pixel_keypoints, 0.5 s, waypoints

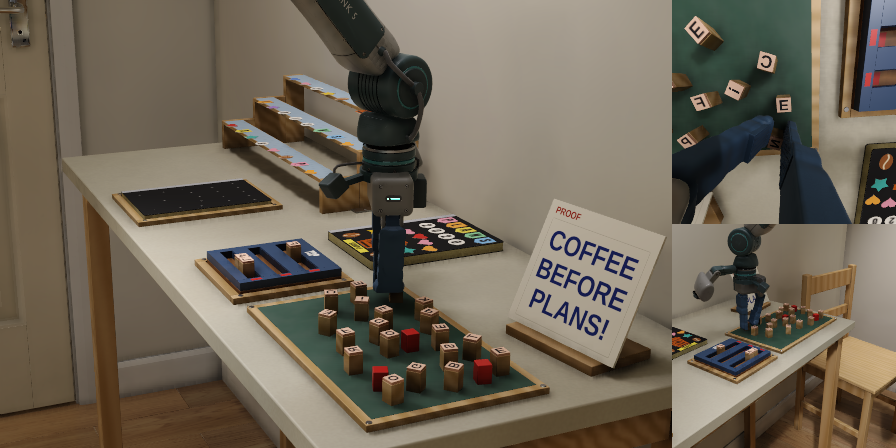R 63 72 1379, 0 95 30, -6 -30 95, 15. Camera 502, 0 -95 -30

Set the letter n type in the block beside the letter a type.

R534393499532539501533528498
